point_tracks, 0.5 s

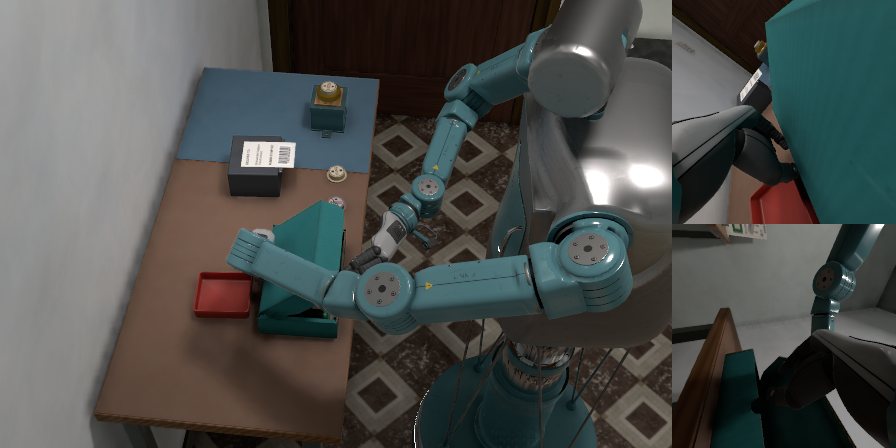R 24 93 1571, -80 56 22, -10 25 -96, 15, tips 16 26 125, 15 67 126, 6 44 74. L -148 92 1625, -11 63 77, -4 77 -63, 15, tips 15 -26 124, 15 -68 125, 6 -44 74. Base. Camera 2213, 0 -63 -77
0: (398.3, 236.3, 1.544)
1: (348.1, 268.7, 1.588)
2: (346.6, 274.2, 1.555)
3: (0.016, 0.026, 0.125)
4: (0.015, 0.067, 0.126)
5: (0.006, 0.044, 0.074)
10: (262.4, 232.1, 1.532)
11: (259.3, 276.7, 1.614)
12: (261.1, 262.3, 1.636)
13: (0.015, -0.026, 0.124)
14: (0.015, -0.068, 0.125)
15: (0.006, -0.044, 0.074)
base: (0.000, 0.000, 0.000)

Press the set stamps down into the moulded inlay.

0: (376.8, 247.1, 1.564)
1: (323.3, 274.0, 1.600)
2: (325.0, 283.7, 1.569)
3: (0.015, 0.026, 0.125)
5: (0.006, 0.044, 0.073)
10: (262.5, 232.1, 1.532)
11: (259.3, 276.7, 1.614)
12: (261.1, 262.2, 1.636)
13: (0.016, -0.026, 0.125)
14: (0.015, -0.067, 0.125)
